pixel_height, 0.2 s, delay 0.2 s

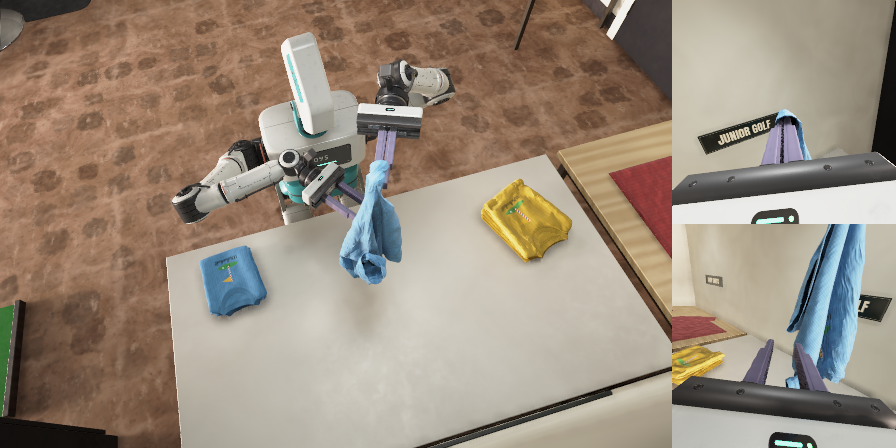R 10 974 571, 78 10 -62, -62 -1 -79, 38. L 40 683 473, -16 8 -98, -99 0 16, 2. Base. Camera 1344, -6 87 49, 100 7 0

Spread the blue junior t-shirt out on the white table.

R371210389498516497500 L381180660500501500499 B500500500
